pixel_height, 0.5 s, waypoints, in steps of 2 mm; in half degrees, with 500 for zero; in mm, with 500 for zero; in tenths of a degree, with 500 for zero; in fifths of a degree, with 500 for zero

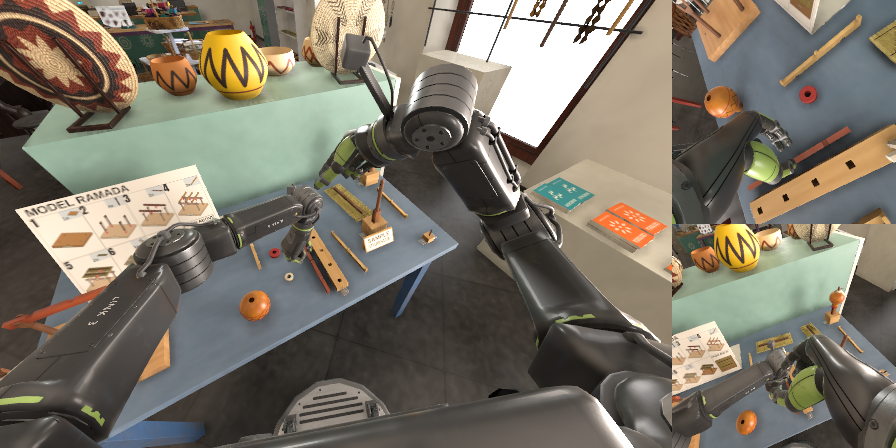R -25 247 341, -68 73 -6, 11 19 98, 19, tips 15 23 124, 15 71 125, 6 43 74, -10 40 66, -22 39 60. L -103 598 417, 31 93 17, 82 -36 45, 19, tips 15 -31 124, 24 -64 125, 6 -64 125, -10 -40 66, -21 -39 59. Base. Head -8 48. Camera 1419, 0 74 67, 100 0 0

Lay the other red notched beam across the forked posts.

R322175586500500499500t500500500i500500500m500500500r500499500l500500500 L307255397500500500500t500501500i500501500m500501500r500499500l500500500 B500500500
